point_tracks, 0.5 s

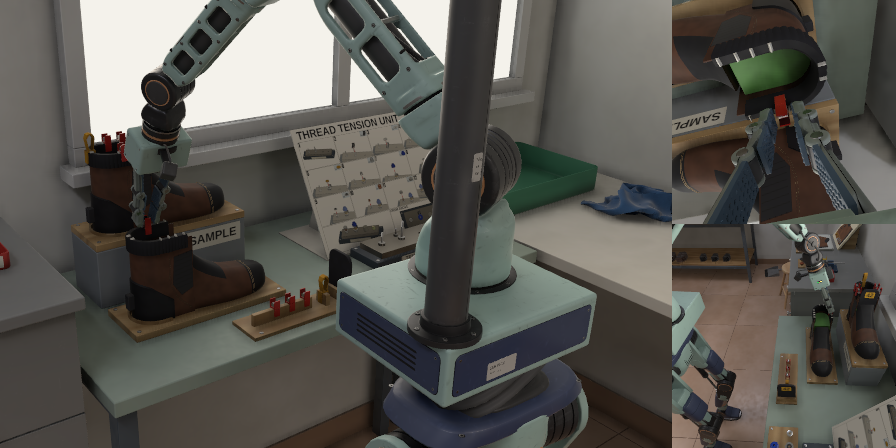R -346 -21 1480, -27 73 63, -78 22 -59, 20. Base. Camera 757, 3 -93 -38
0: (154.5, 160.8, 1.404)
1: (155.8, 209.3, 1.492)
2: (135.7, 213.9, 1.468)
base: (0.000, 0.000, 0.000)

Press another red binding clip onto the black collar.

0: (155.5, 151.2, 1.398)
1: (156.4, 200.6, 1.485)
2: (137.1, 204.9, 1.462)
